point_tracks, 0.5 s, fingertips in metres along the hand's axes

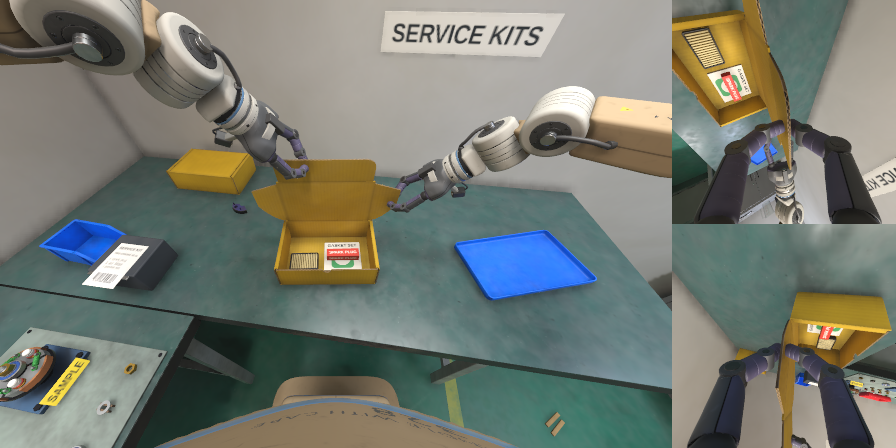R 139 -57 551, -59 32 74, -14 86 -49, 0, tips 0 -7 145, 0 7 146. L -65 -117 446, 44 23 87, 1 -97 25, 0, tips 0 9 145, 0 -5 145. Base. Head 0 48. Camera 1332, 0 -67 -75
0: (436.7, 176.7, 0.463)
1: (391.5, 196.6, 0.556)
2: (391.4, 203.2, 0.546)
3 thumb: (0.000, -0.007, 0.145)
4 index: (0.000, 0.007, 0.146)
10: (257.3, 128.1, 0.342)
11: (302.3, 159.5, 0.448)
12: (301.9, 168.6, 0.443)
13 thumb: (0.000, 0.009, 0.145)
14 index: (0.000, -0.005, 0.145)
base: (0.000, 0.000, 0.000)
head: (-0.002, 0.839)

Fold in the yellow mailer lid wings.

0: (436.7, 176.5, 0.464)
1: (391.6, 196.6, 0.557)
2: (391.5, 203.2, 0.547)
3 thumb: (0.000, 0.008, 0.137)
4 index: (0.000, -0.017, 0.133)
10: (253.3, 197.3, 0.356)
11: (302.6, 182.3, 0.449)
12: (303.0, 192.2, 0.455)
13 thumb: (0.000, -0.005, 0.138)
14 index: (0.000, 0.016, 0.134)
